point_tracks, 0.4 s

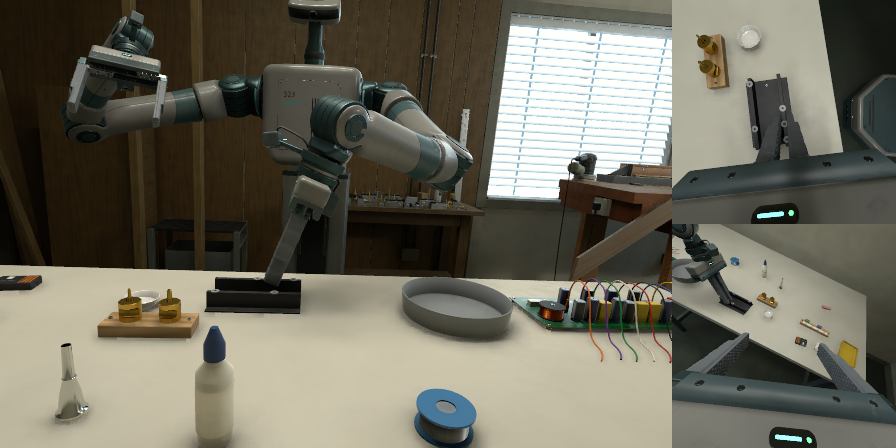R -422 -216 755, 16 81 -56, -91 -9 -40, 128. L -99 80 629, -41 90 16, -8 -21 97, 12. Camera 248, 6 -98 -21
0: (123.9, 73.1, 0.822)
1: (157.5, 118.2, 0.784)
2: (69.8, 102.3, 0.725)
10: (302.6, 205.2, 0.610)
11: (273.7, 270.1, 0.644)
12: (272.3, 276.6, 0.613)

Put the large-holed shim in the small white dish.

0: (124.0, 73.1, 0.822)
1: (157.6, 118.2, 0.785)
2: (69.9, 102.2, 0.725)
10: (302.8, 199.5, 0.608)
11: (273.8, 264.9, 0.642)
12: (272.4, 271.0, 0.612)
